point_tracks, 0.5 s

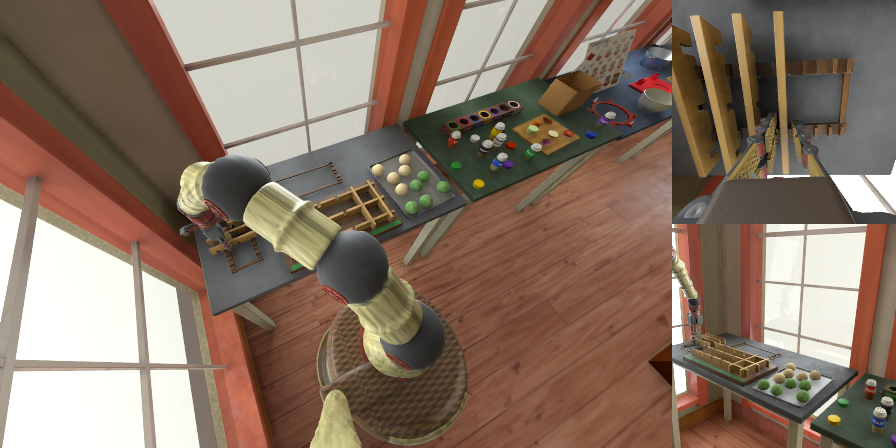R -424 77 976, 0 50 87, 46 77 -44, 23. Base. Camera 1725, 1 -50 -87
0: (214.2, 227.8, 0.873)
1: (225.6, 238.3, 0.986)
2: (228.5, 247.0, 0.967)
base: (0.000, 0.000, 0.000)

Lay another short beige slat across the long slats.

0: (214.1, 227.6, 0.873)
1: (226.2, 240.4, 0.981)
2: (227.6, 244.5, 0.972)
